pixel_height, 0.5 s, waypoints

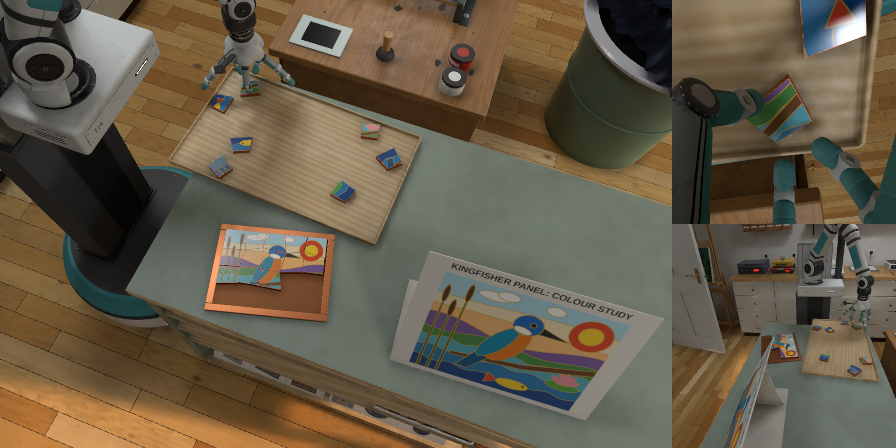R -186 1064 939, 0 100 0, -10 0 100, 50, tips 0 -37 147, 112 -36 129, 18 25 147, -18 25 147, -112 -36 129. Base. Camera 1113, 4 90 43, 100 -4 0

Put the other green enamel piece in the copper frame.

R248081031500500500501t500499500i500500500m500500500r499500500 B500500500
